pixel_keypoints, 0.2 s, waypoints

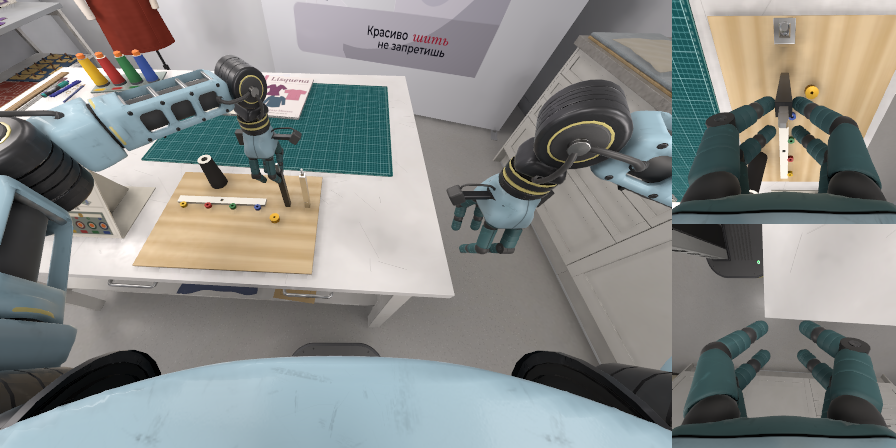R 251 21 415, 0 56 83, -1 -83 56, 31, tips 19 -24 131, 19 24 131, -19 23 131, -19 -24 131. L -166 -130 579, 0 53 85, -6 84 -53, 16, tips 19 16 131, 19 -17 131, -19 -17 131, -19 17 131. Base. Head 0 57. Camera 556, 0 -54 -84

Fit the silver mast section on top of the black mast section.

R675450500639536496628497504t500500500i500501500m500500500r500501500 L422363500435427507436419493t500495498i500506498m500507498r500494498 B500500500
